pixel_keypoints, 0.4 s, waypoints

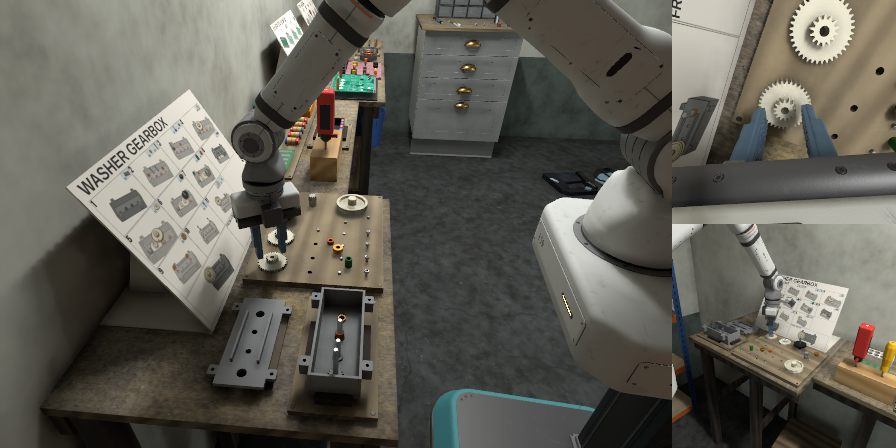R -122 45 772, -1 82 57, 91 -23 34, 33. Base. Camera 517, 1 -82 -57

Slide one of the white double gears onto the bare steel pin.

R429455503421542503449533503 B500500500
